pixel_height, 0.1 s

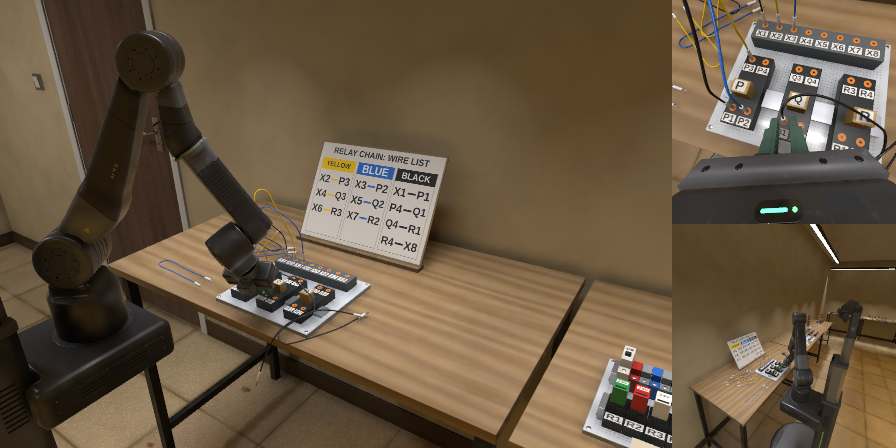R -202 621 1067, 17 80 58, 96 0 -28, 14. Base. Camera 677, -2 39 92, 100 5 0

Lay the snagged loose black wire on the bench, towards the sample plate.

R263287062500500500506 B500500500
